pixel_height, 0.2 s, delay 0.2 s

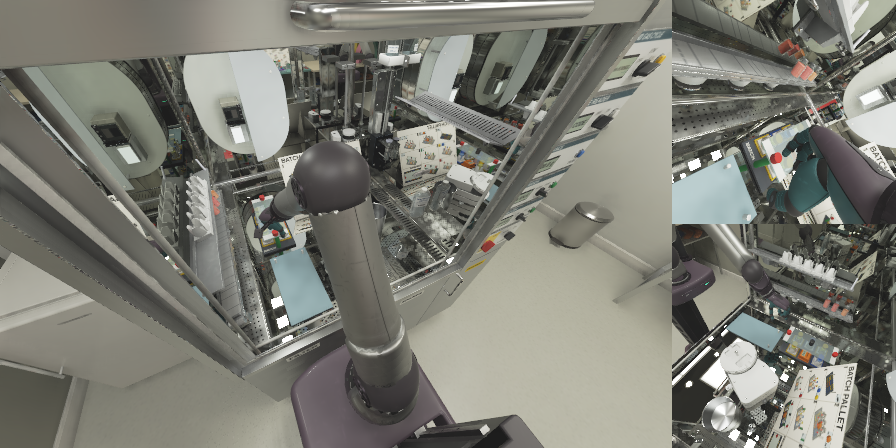R -219 608 553, 9 98 16, -82 -2 57, 33, tips 15 14 124, 15 80 125, 6 44 73, -10 41 63, -22 39 56. Base. Camera 784, 0 72 70, 100 0 0

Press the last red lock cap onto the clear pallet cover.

R279239221499500500500t500500500i500501500m500500501r500500503l501500503 B500500500
